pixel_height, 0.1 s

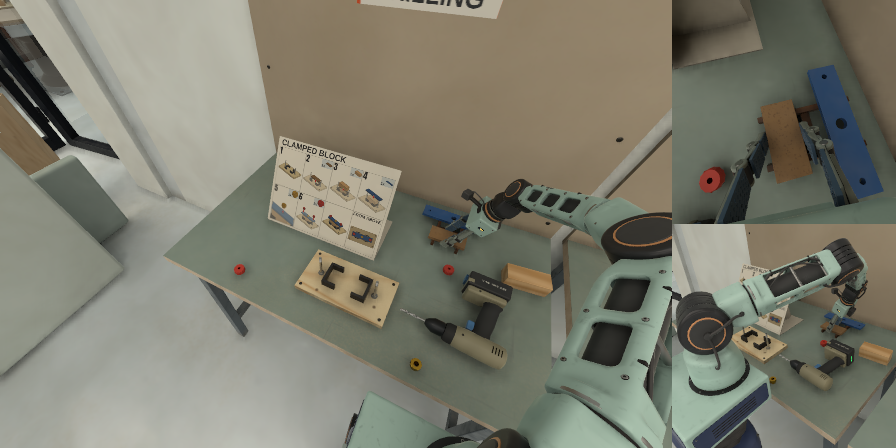R 382 734 596, -31 91 29, 46 -12 88, 55. Base. Head 26 49. Camera 772, 0 75 66, 100 0 0

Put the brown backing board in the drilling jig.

R450231058500500500488
